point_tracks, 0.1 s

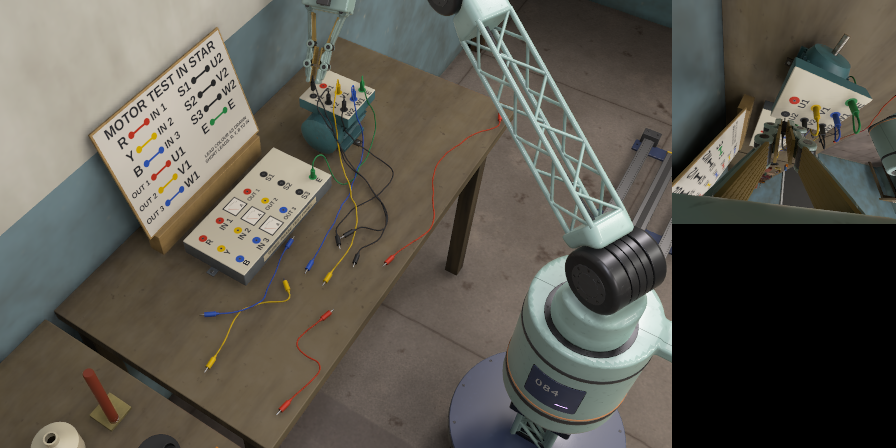R -53 -383 1931, -19 96 22, 95 24 -19, 9. Base. Camera 2281, -1 -62 -78
0: (323.2, 26.1, 1.905)
1: (308.9, 72.4, 1.934)
2: (319.6, 74.7, 1.929)
base: (0.000, 0.000, 0.000)

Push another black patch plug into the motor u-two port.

0: (323.2, 26.6, 1.906)
1: (310.6, 73.2, 1.935)
2: (318.1, 74.8, 1.931)
